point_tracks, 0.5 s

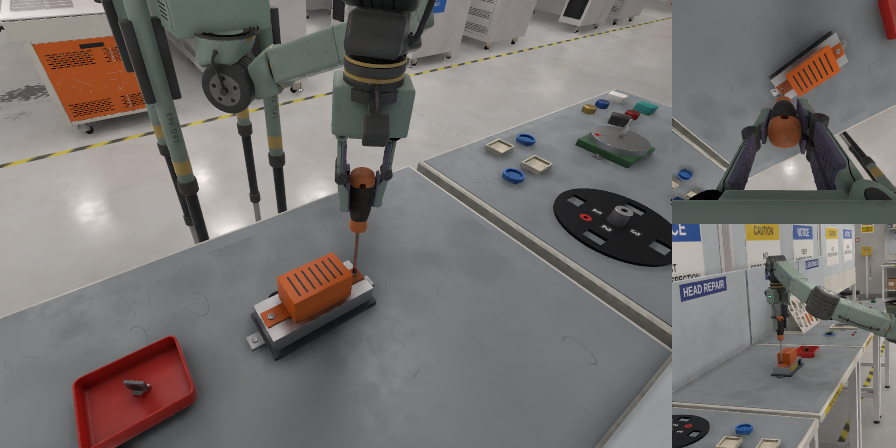R 34 -43 464, -4 74 67, -100 -4 -1, 31. Base. Camera 499, 4 -74 -67
0: (369.6, 103.6, 0.383)
1: (379.5, 191.8, 0.464)
2: (341.2, 190.1, 0.464)
base: (0.000, 0.000, 0.000)

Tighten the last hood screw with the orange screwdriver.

0: (369.8, 105.0, 0.388)
1: (363.2, 195.5, 0.462)
2: (357.5, 186.8, 0.475)
